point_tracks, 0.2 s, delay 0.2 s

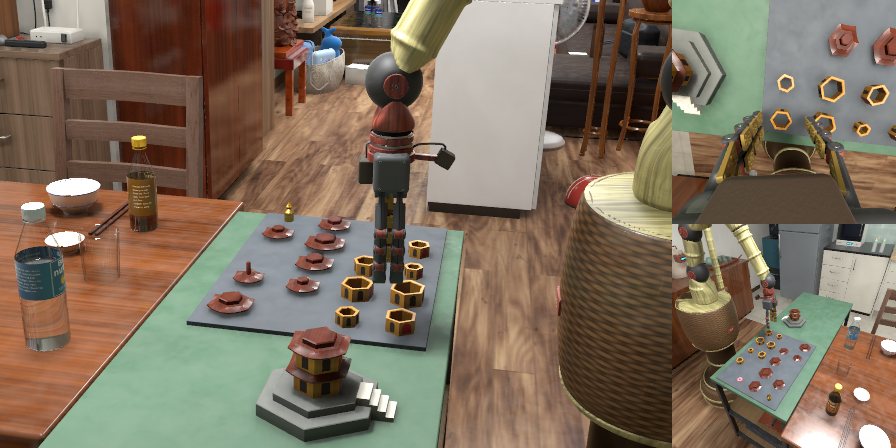R 78 56 1308, -1 93 35, 2 -35 93, 69. Base. Camera 649, 2 -93 -37
0: (388.8, 185.2, 1.265)
1: (387.1, 271.2, 1.266)
2: (384.8, 248.5, 1.349)
base: (0.000, 0.000, 0.000)

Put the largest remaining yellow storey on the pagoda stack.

0: (406.9, 185.5, 1.343)
1: (412.0, 266.3, 1.346)
2: (396.0, 245.0, 1.426)
